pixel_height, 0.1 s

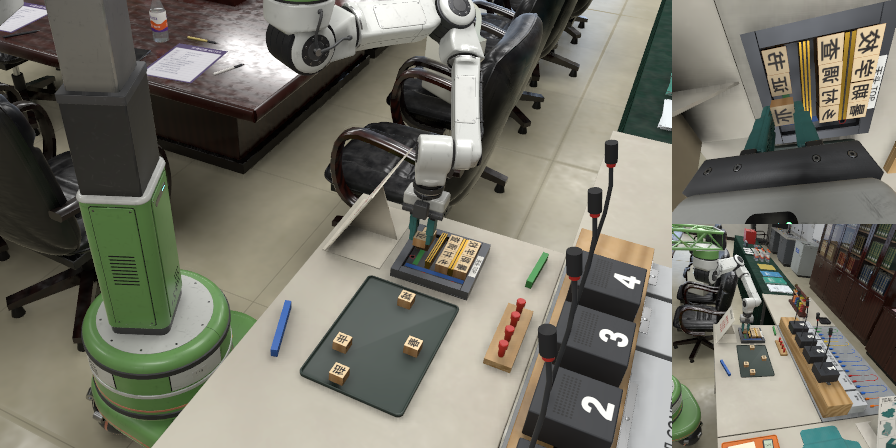R 225 973 1241, -1 100 0, 91 1 -42, 29. Base. Camera 1042, 2 61 80, 100 -3 0

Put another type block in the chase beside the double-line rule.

R421235066500500500490 B500500500
